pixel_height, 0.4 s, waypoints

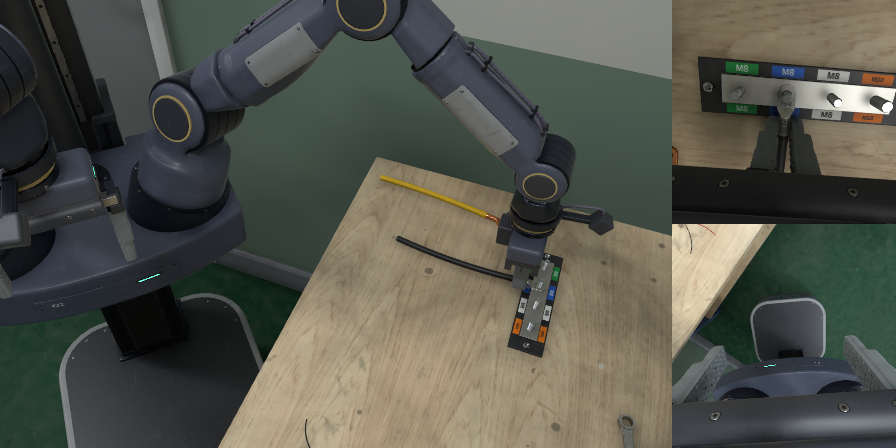R -270 493 390, 0 100 0, -92 0 -39, 110. L 284 776 590, 7 100 -3, -38 0 -92, 10. Camera 796, 0 74 67, 100 0 0

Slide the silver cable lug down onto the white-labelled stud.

R065264303500500500500 L521275023501500500490
